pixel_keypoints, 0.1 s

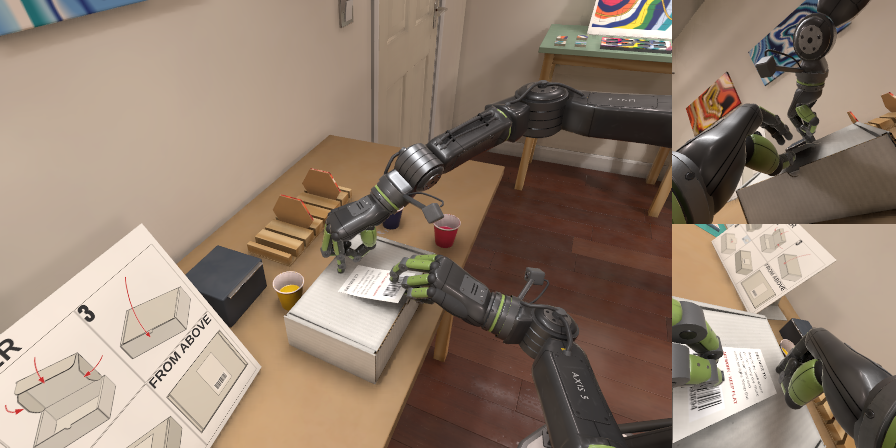R 10 77 782, -19 83 53, -93 2 -36, 0, tips 21 44 80, 17 47 124, 6 44 74, -10 40 67, -22 39 60. L 111 94 712, -74 14 66, 50 77 40, 17, tips 15 -30 124, 23 -62 126, 6 -62 125, -10 -40 66, -21 -39 59. Base. Camera 614, -5 -80 -60

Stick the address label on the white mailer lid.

R519487509511568510500569510t501501500i497507501m500500500r500500500l500500501 L633577501570595499561574502t501500500i500500500r500500500l501500500 B500500500
